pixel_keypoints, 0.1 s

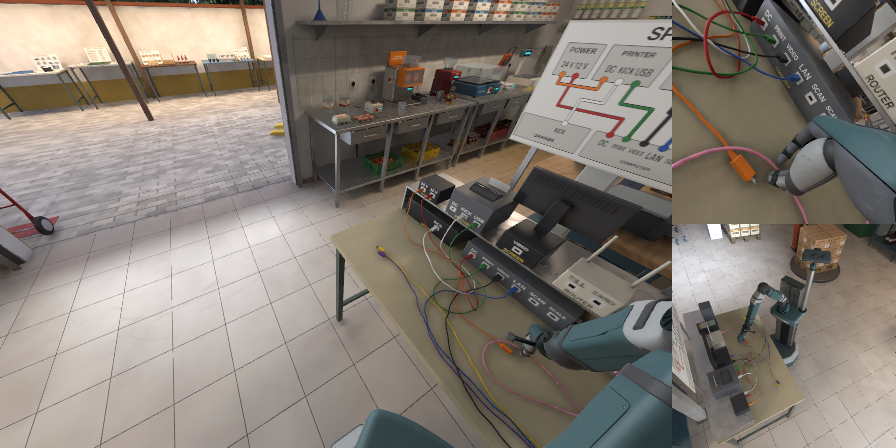R 583 387 692, 4 81 59, 66 -46 59, 4, tips 15 33 125, 16 60 125, 6 44 74. Base. Head 32 42. Camera 766, 0 -74 -67

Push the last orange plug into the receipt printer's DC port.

R706655502686688505686682497t500506500i500497501m500500500 B500500500
